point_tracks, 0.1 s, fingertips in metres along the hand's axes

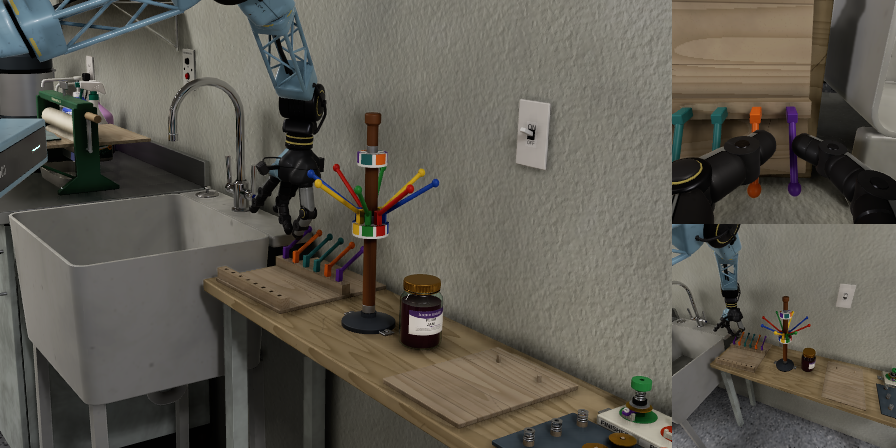R -94 5 1984, -8 96 27, -56 -27 79, 13, tips 0 -19 176, 30 124 157, 0 17 178, -30 121 160. Camera 612, 1 -97 -25
0: (296.1, 172.2, 1.952)
1: (296.2, 227.4, 1.971)
2: (288.4, 223.4, 1.997)
3 thumb: (0.000, -0.019, 0.176)
4 index: (0.030, 0.124, 0.157)
5 middle: (0.000, 0.017, 0.178)
6 ring: (-0.030, 0.121, 0.160)

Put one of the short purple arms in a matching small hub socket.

0: (296.0, 174.3, 1.965)
1: (296.9, 229.1, 1.985)
2: (288.3, 225.3, 2.009)
3 thumb: (0.000, -0.019, 0.175)
6 ring: (-0.030, 0.125, 0.156)
